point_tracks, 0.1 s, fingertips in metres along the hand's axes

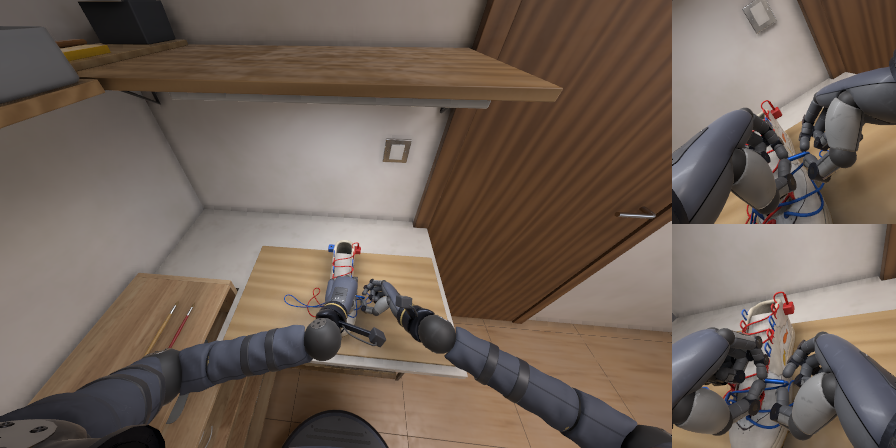R 72 213 641, -79 32 53, 22 -65 72, 5, tips 17 32 107, 18 61 108, 6 43 74, -10 40 66, -21 39 60. L 51 202 637, 24 39 89, -16 92 -36, 0, tips 18 -37 106, 19 -52 109, 6 -45 63, -10 -43 56, -22 -42 51. Base. Camera 1561, 0 -71 -70
0: (399.6, 290.8, 0.578)
1: (359.6, 301.5, 0.632)
2: (360.8, 293.7, 0.650)
3 thumb: (0.017, 0.032, 0.107)
4 index: (0.018, 0.061, 0.108)
5 middle: (0.006, 0.043, 0.074)
6 ring: (-0.010, 0.040, 0.066)
7 little: (-0.021, 0.039, 0.060)
10: (344.7, 288.3, 0.530)
11: (352.6, 297.6, 0.633)
12: (353.5, 290.4, 0.640)
13 thumb: (0.018, -0.037, 0.106)
14 index: (0.019, -0.052, 0.109)
15 middle: (0.006, -0.045, 0.063)
16 ring: (-0.010, -0.043, 0.056)
17 little: (-0.022, -0.042, 0.051)
base: (0.000, 0.000, 0.000)

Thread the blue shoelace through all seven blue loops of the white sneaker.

0: (397.5, 291.2, 0.576)
1: (357.8, 301.3, 0.633)
2: (359.3, 293.7, 0.651)
4 index: (0.019, 0.061, 0.108)
5 middle: (0.006, 0.043, 0.075)
7 little: (-0.022, 0.039, 0.059)
10: (344.6, 288.3, 0.530)
11: (352.5, 297.6, 0.633)
12: (353.4, 290.4, 0.640)
13 thumb: (0.019, -0.041, 0.104)
14 index: (0.020, -0.048, 0.106)
15 middle: (0.006, -0.045, 0.064)
16 ring: (-0.011, -0.043, 0.056)
17 little: (-0.022, -0.041, 0.052)
